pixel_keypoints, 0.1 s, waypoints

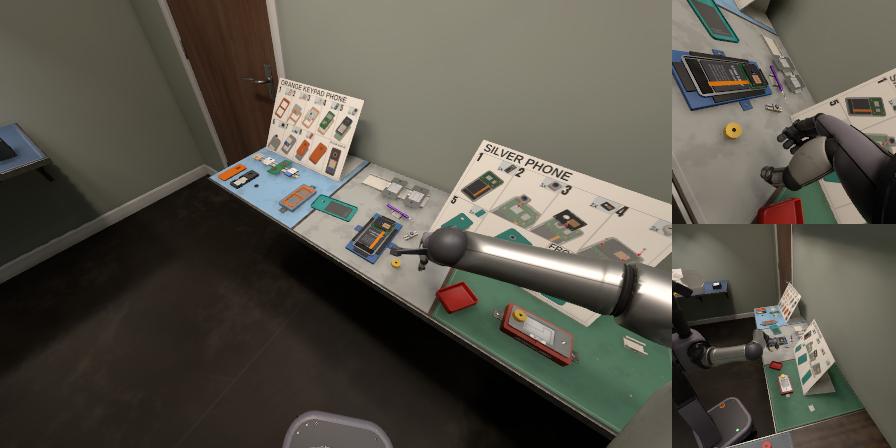R 218 90 612, 1 68 73, 34 -69 64, 38, tips 12 14 104, 18 65 105, 3 65 106, -10 65 103. Base. Camera 588, 0 -68 -73

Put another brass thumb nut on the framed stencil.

R580496535570554535567530528t499499500i501499500m500499500r500500500 B500500500
